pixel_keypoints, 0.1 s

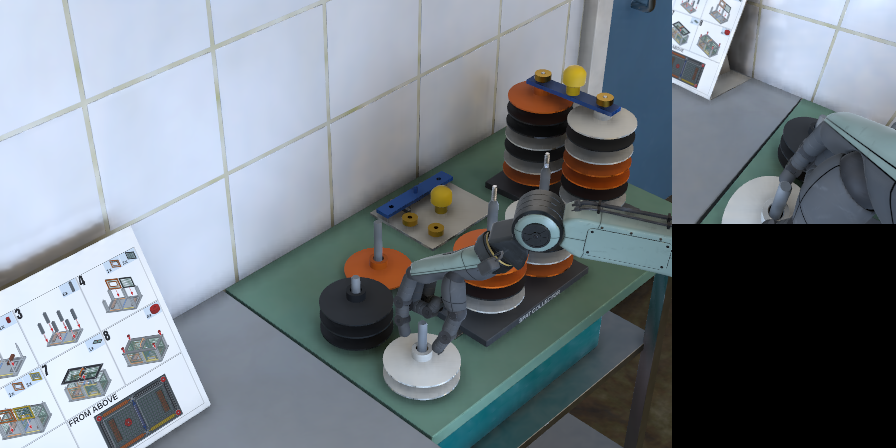R 131 167 1682, -21 93 32, -77 -35 53, 25, tips 20 25 149, 20 87 150, 8 52 89, -13 48 79. Base. Camera 1213, -3 -81 -59

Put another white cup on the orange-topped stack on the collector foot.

R604567506595681507575666505t500505500i500493500m500500500r500500500 B500500500
